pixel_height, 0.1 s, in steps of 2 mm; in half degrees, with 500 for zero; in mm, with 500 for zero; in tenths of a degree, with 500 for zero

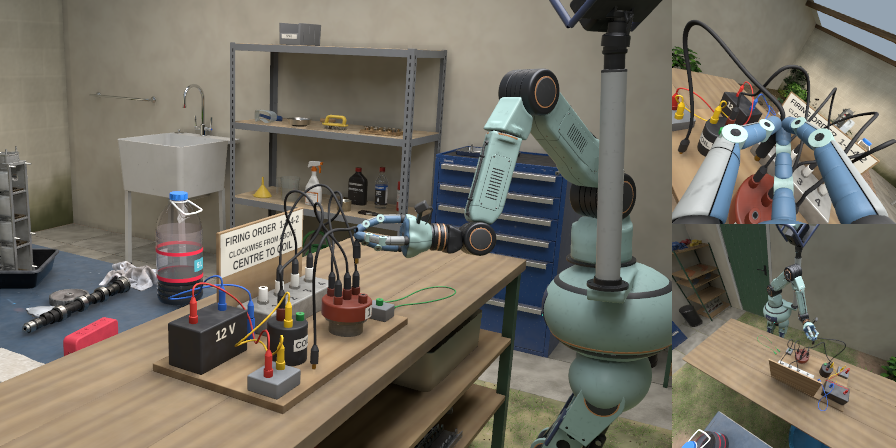R 69 387 1507, -100 -3 -8, -8 -3 100, 0, tips 0 -12 148, 6 2 149, -3 1 148. Base. Camera 1491, 1 24 97, 100 -3 0

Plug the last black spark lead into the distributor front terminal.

R366241540500500500561t500538471i455476446m543476448
